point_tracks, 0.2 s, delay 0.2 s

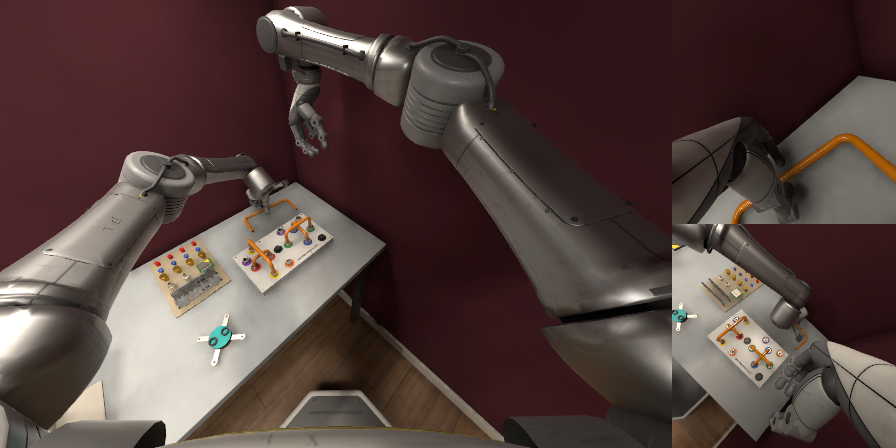R -48 -202 591, 47 83 30, -65 11 75, 30, tips 15 28 134, 26 74 136, 7 74 136, -11 43 71. L -299 -63 938, 0 68 74, 62 57 -53, 13, tips 16 -30 122, 18 -71 124, 7 -47 80, -11 -43 71. Base. Camera 1455, 0 -68 -74
0: (292.9, 101.3, 0.555)
1: (322.8, 142.8, 0.572)
2: (311.5, 149.7, 0.609)
3: (0.015, 0.028, 0.134)
4: (0.026, 0.074, 0.136)
5: (0.007, 0.074, 0.136)
6: (-0.011, 0.043, 0.071)
10: (256.2, 185.0, 0.850)
11: (265.4, 210.2, 0.930)
12: (261.8, 205.9, 0.947)
13: (0.016, -0.030, 0.122)
14: (0.018, -0.071, 0.124)
15: (0.007, -0.047, 0.080)
16: (-0.011, -0.043, 0.071)
base: (0.000, 0.000, 0.000)

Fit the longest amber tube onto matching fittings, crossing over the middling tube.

0: (292.9, 101.3, 0.555)
1: (322.9, 142.8, 0.572)
2: (311.5, 149.7, 0.610)
3: (0.015, 0.027, 0.134)
5: (0.006, 0.074, 0.136)
6: (-0.011, 0.044, 0.071)
10: (256.6, 186.3, 0.854)
11: (265.7, 211.1, 0.934)
12: (262.1, 206.9, 0.951)
13: (0.016, -0.031, 0.122)
14: (0.018, -0.070, 0.124)
